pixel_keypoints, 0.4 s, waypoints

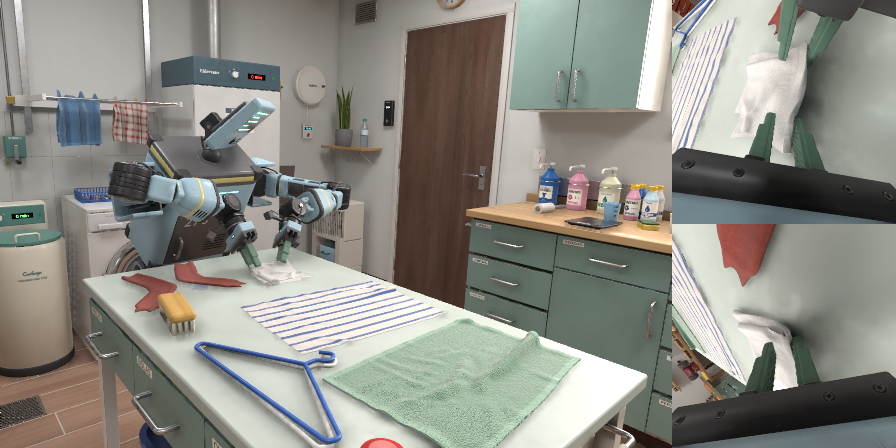R -244 123 1448, 47 84 -26, -51 50 70, 22. L -170 116 1507, -11 77 -62, -50 50 71, 22. Base. Camera 1300, 3 -98 -20

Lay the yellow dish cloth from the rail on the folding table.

R394475508412519508408529508 L454479520 B500500500
